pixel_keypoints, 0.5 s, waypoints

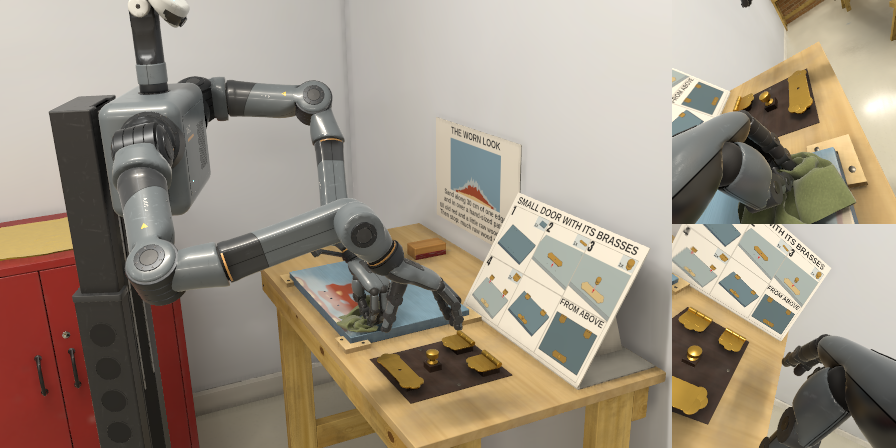R 147 172 1337, 6 94 33, 98 -12 18, 96, tips 17 -13 122, 29 106 123, 6 107 125, -18 107 121. L 73 212 1688, 0 96 28, -67 -21 71, 0, tips 15 -44 120, 25 -58 125, 6 -57 124, -13 -50 121. Camera 803, -5 -94 -33

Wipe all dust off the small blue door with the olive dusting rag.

R580547502550647502612634502t500500500r500500500 L500528597497595594502598595t506472484i498524489m500512495r500500500
